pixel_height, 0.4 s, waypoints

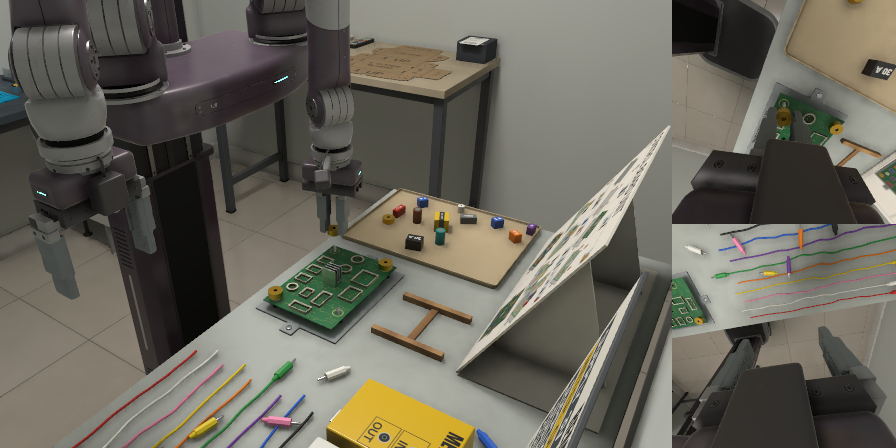R -264 363 560, 0 100 1, -57 1 -82, 94. L -15 530 926, 0 100 0, 94 0 -34, 22. Base. Camera 606, -1 50 87, 100 2 0

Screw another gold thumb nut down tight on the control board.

R107260244499500500500 L333226072500500500478 B501500500
